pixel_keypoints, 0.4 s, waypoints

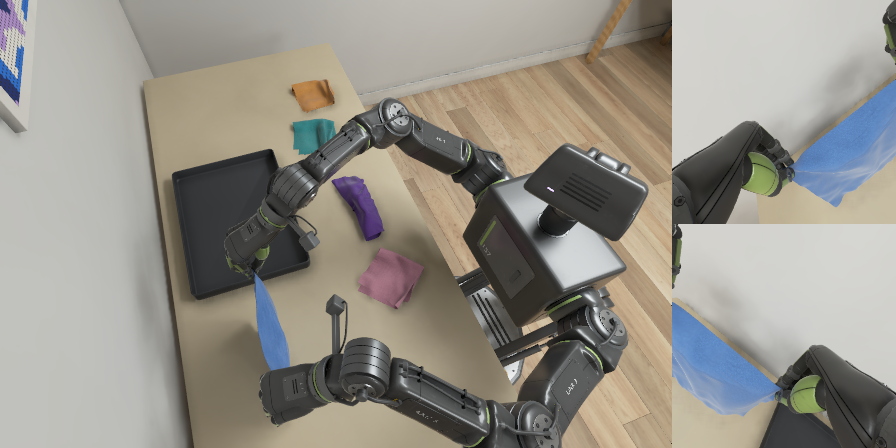R -174 98 831, -9 62 78, -88 31 -34, 0, tips 13 41 125, 21 49 125, 4 47 125, -12 47 122, -28 49 109. L -94 290 708, -16 49 86, 97 -9 23, 0, tips 15 -37 124, 20 -51 125, 4 -45 125, -13 -47 122, -28 -49 110. Base. Camera 1835, 0 -52 -85

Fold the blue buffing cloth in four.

R417519515425568513416573513t504519492i499490495m500496498r500501500l500501500 L456730515t502485494i500509496m500503498r500500500 B500500500
